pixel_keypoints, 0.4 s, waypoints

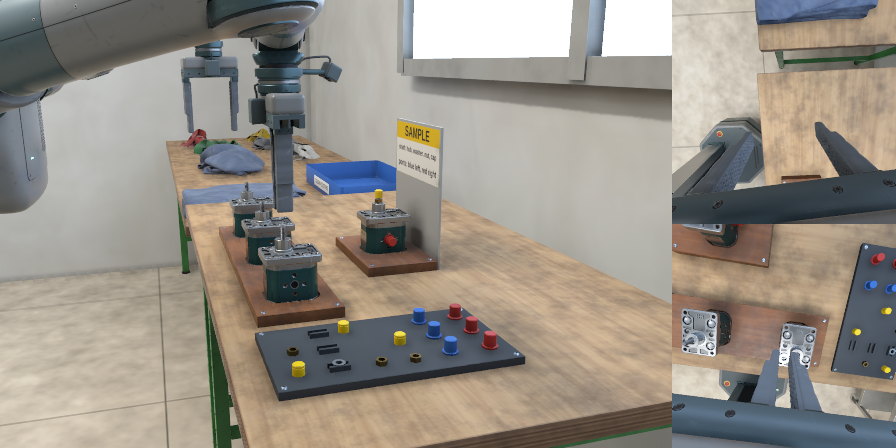R -81 -33 988, 1 97 24, 28 23 -93, 15. L -301 -238 1574, 1 97 26, 93 -10 36, 95. Base. Camera 368, -1 -97 -25

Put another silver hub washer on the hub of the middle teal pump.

R426340605427444595429448611 L374279499400352499353355499 B500500500
